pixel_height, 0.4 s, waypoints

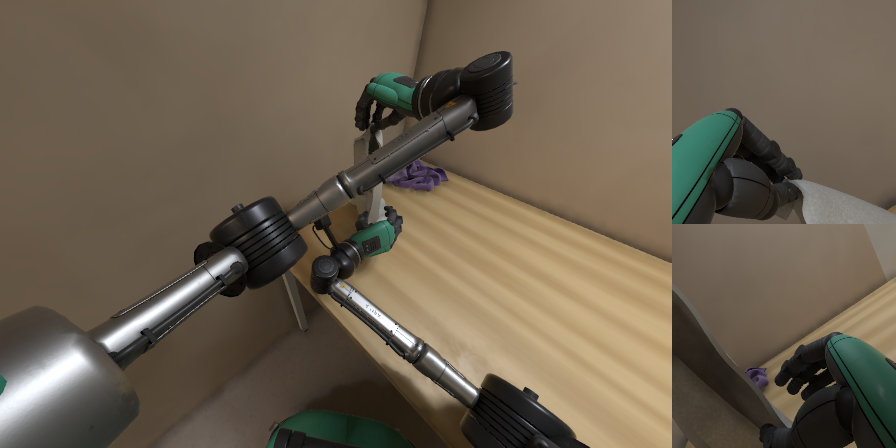R 94 376 415, 14 26 96, 97 -25 -7, 38, tips 15 21 125, 21 73 125, 4 73 125, -13 74 121, -27 76 109. L 73 177 467, -34 81 48, 47 59 -66, 0, tips 12 -39 125, 22 -50 126, 4 -51 127, -13 -47 122, -28 -49 109. Base. Head 9 38. Camera 500, -1 70 71, 100 2 0

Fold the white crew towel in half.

R375213122500500500491t500506500i500495500m500495500r500496500l500495500 L373122323500502500500t506476490i498512495m501511494r500499500l500499500 B500500500 E502499
